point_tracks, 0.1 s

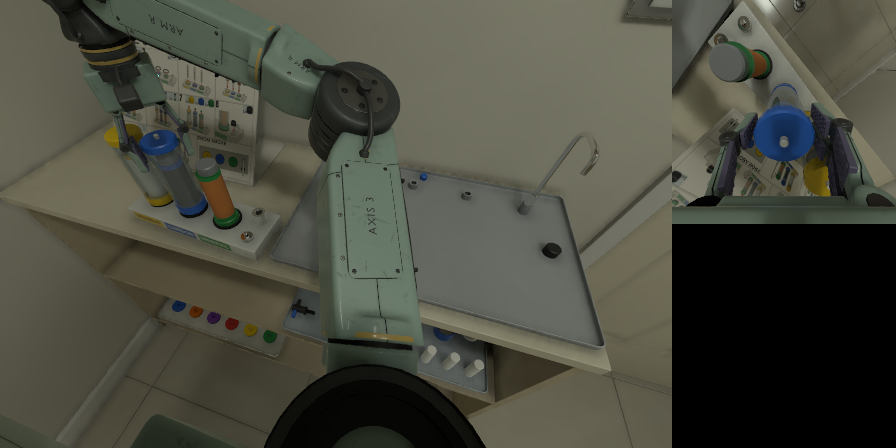R -304 -128 510, 0 66 75, -87 37 -32, 66. Base. Head 18 49. Camera 1327, 0 -66 -75
0: (126.2, 81.2, 0.420)
1: (188.6, 144.0, 0.524)
2: (137.0, 158.0, 0.497)
base: (0.000, 0.000, 0.000)
head: (0.313, 0.855)

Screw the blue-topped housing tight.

0: (125.9, 81.1, 0.419)
1: (184.9, 139.9, 0.532)
2: (139.7, 162.5, 0.488)
head: (0.312, 0.854)
